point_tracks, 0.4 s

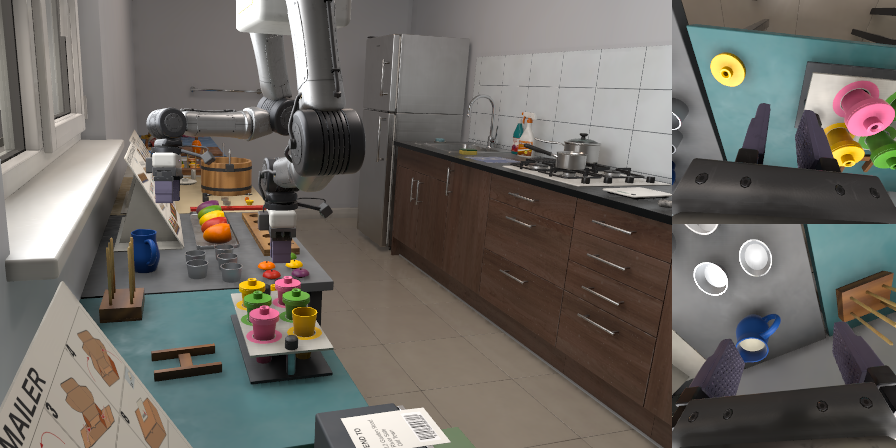R -402 -65 1349, -1 100 9, 13 9 -99, 94. L -119 66 1210, -4 97 24, 20 24 -95, 30. Base. Camera 1262, 4 -97 -24
0: (166.2, 145.5, 1.338)
1: (170.9, 194.9, 1.406)
2: (162.9, 197.1, 1.293)
10: (280.4, 198.8, 1.182)
11: (280.7, 257.0, 1.186)
12: (278.2, 250.2, 1.234)
base: (0.000, 0.000, 0.000)

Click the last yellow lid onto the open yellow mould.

0: (166.1, 145.5, 1.338)
1: (170.9, 195.0, 1.406)
2: (162.9, 197.2, 1.293)
10: (275.0, 213.6, 1.263)
11: (275.2, 268.0, 1.268)
12: (273.1, 261.2, 1.315)
